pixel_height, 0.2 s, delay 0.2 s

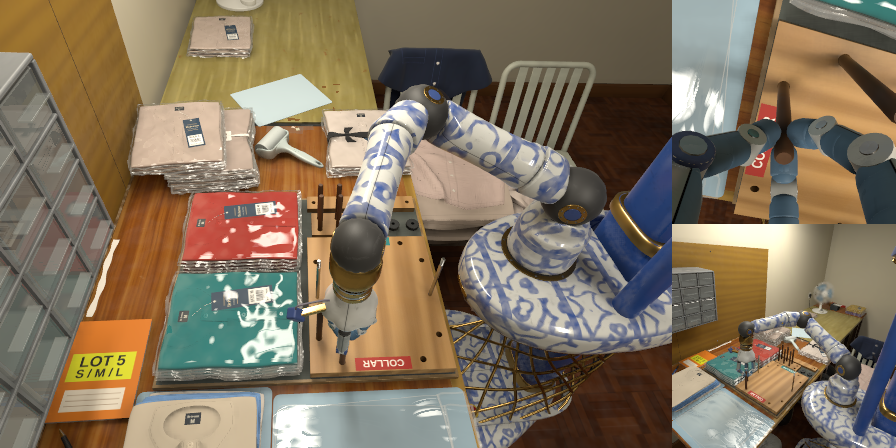R 55 715 378, 0 100 0, 20 0 98, 6, tips 0 -11 146, 9 5 146, -10 6 146. Base. Camera 856, 4 74 67, 100 -5 0

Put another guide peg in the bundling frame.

R345335140500500500513t500492500i507504499m493504499
